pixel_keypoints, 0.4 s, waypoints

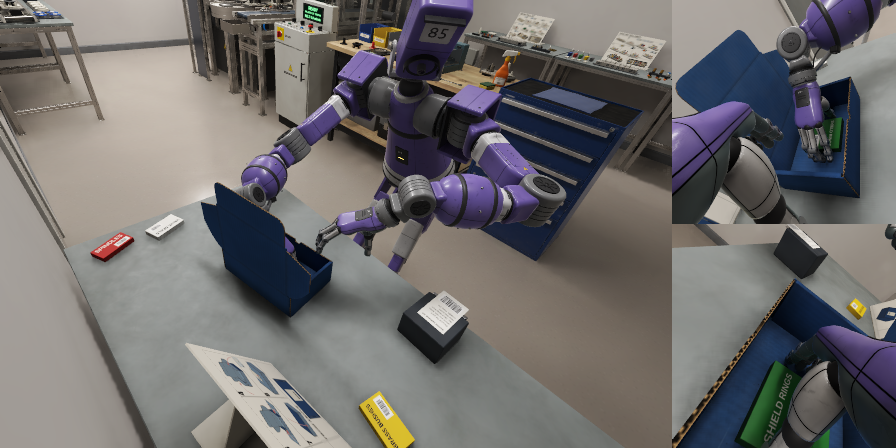R -156 123 968, -10 77 63, 79 45 -42, 96, tips 15 -14 122, 21 107 124, 4 108 125, -13 108 121. L 20 57 819, -24 75 62, 97 21 12, 96, tips 16 12 123, 21 -106 124, 4 -106 126, -13 -107 122. Base. Camera 739, 10 -77 -63

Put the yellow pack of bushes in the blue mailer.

R444462434430501442459532432t500499500i500501499m500500500r500500500 L561540399573601407525609379t500500500i500500500m500500500r500500500 B500500500
